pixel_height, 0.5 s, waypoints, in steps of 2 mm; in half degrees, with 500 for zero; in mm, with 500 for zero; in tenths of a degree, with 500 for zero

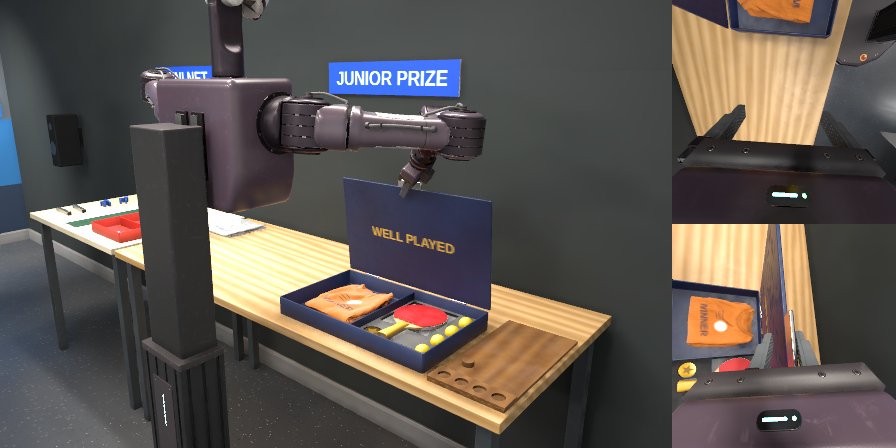R 206 327 1557, -17 75 64, 62 -42 66, 32. L -214 358 1682, 9 99 10, -68 14 -72, 110. Base. Camera 1500, 0 27 96, 100 1 0

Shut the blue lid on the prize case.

R397194582506500495499 L268191571 B500500500
